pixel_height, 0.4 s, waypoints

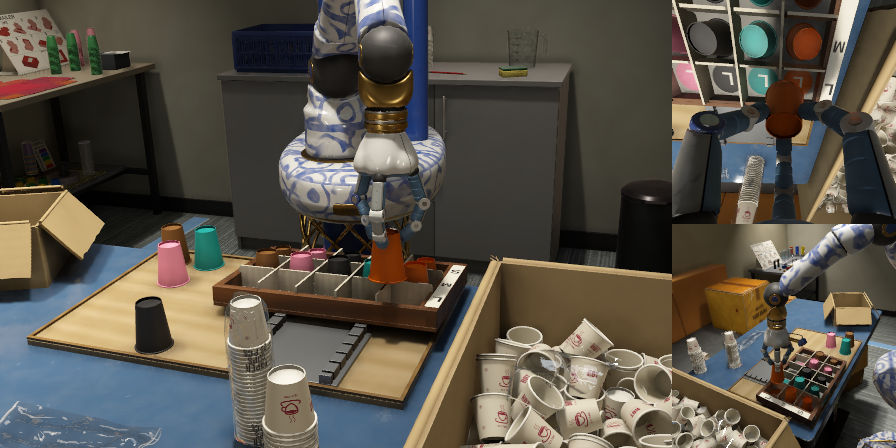R 56 392 1027, -2 100 -7, 68 -4 -73, 34, tips 0 -26 146, 22 13 146, -21 12 146. Base. Camera 546, -1 34 94, 100 4 0

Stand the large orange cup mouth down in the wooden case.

R403238146499500499485t500502500i497499499m503499499 B500500500
